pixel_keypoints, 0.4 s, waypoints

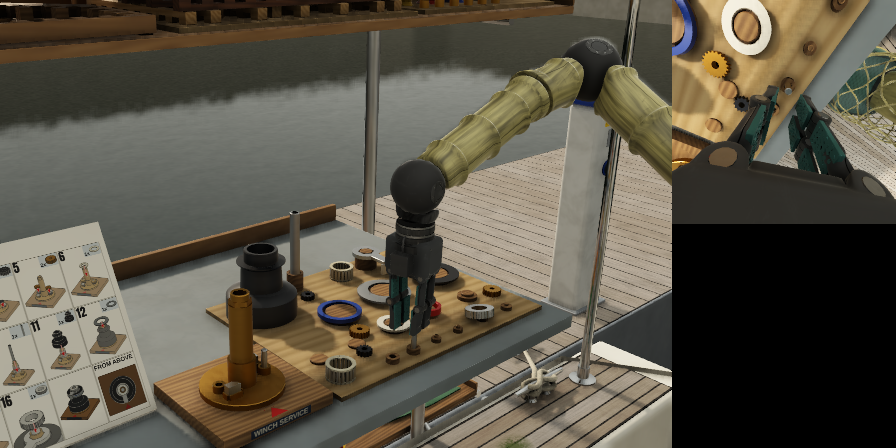R 124 157 1323, -2 94 35, 83 21 -52, 26. Camera 684, 1 -94 -34

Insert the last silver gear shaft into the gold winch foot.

R576565509561656508584667508
